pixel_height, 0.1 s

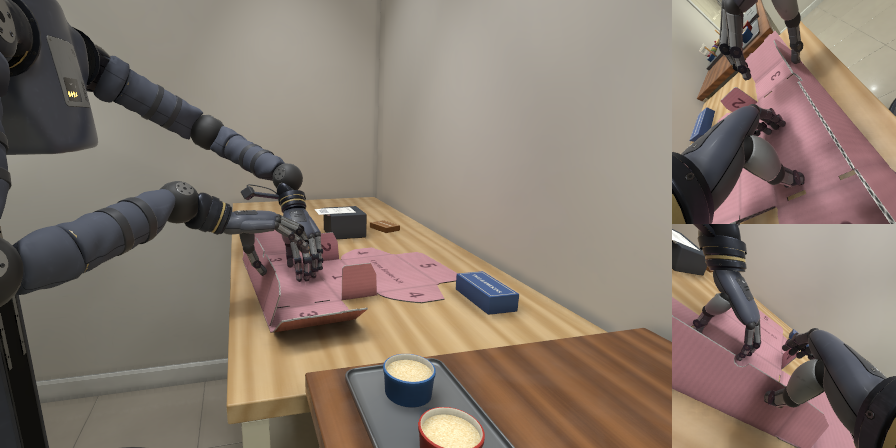R -111 272 802, 41 90 16, 84 -44 32, 74, tips 17 5 125, 21 94 126, 4 94 125, -12 95 122, -28 96 106. L -93 340 927, 1 100 -1, -35 1 94, 82, tips 16 1 125, 21 -94 125, 5 -98 125, -12 -95 122, -28 -96 107. Base. Camera 357, 0 25 97, 100 0 0

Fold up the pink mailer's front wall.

R261259092501499498498t499501500m500500500r500500500l500500500 L294272006500501501494t499493500i500503500m499501500r500499500l500499500 B500500500
